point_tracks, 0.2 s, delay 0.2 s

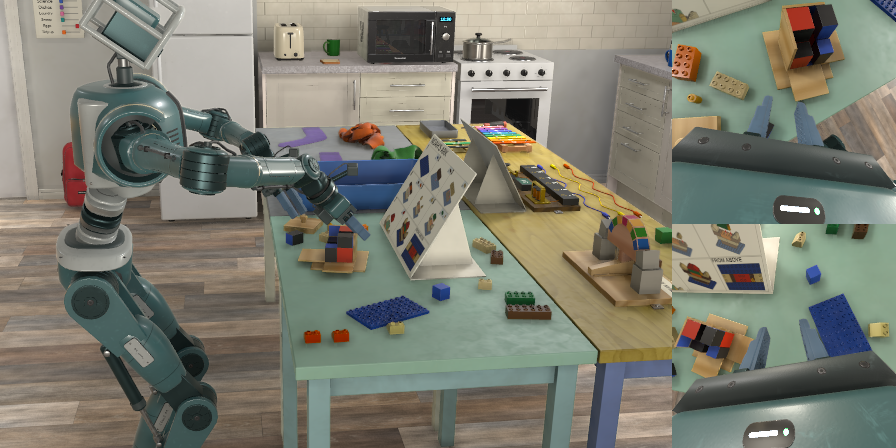R 53 15 1923, 61 62 50, 40 31 -87, 42. L -102 -33 2236, 54 84 -6, -52 28 -81, 32. Base. Camera 797, 1 -95 -32
0: (326.0, 196.0, 1.863)
1: (352.5, 225.3, 1.950)
2: (364.0, 233.9, 1.896)
10: (272.3, 172.5, 2.243)
11: (290.9, 213.1, 2.215)
12: (301.9, 207.8, 2.257)
base: (0.000, 0.000, 0.000)

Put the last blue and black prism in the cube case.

0: (326.0, 195.9, 1.863)
1: (352.6, 225.2, 1.950)
2: (364.0, 233.8, 1.896)
10: (264.1, 170.5, 2.324)
11: (275.9, 211.0, 2.287)
12: (290.1, 206.8, 2.323)
